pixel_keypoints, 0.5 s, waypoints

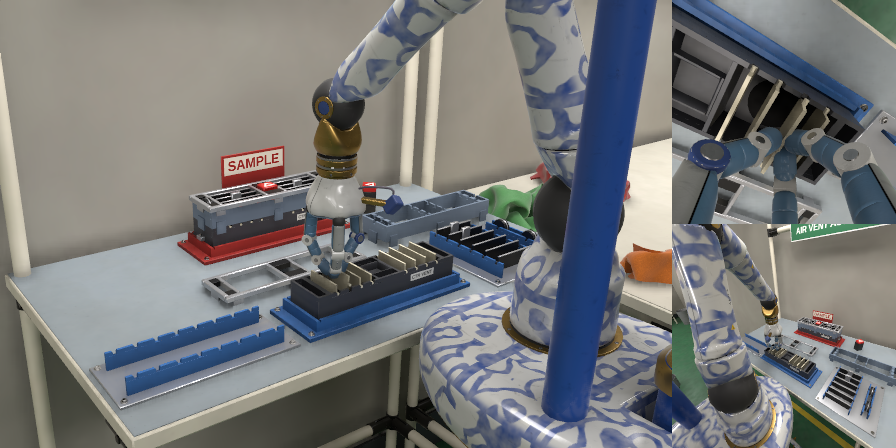R -3 65 1158, -3 93 36, -80 20 -57, 3, tips 0 -10 147, 7 5 147, -8 5 147. Base. Camera 563, 2 -93 -37

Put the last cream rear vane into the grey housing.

R499459503502567501493572503t500503498i498498499m502498499 B500500500
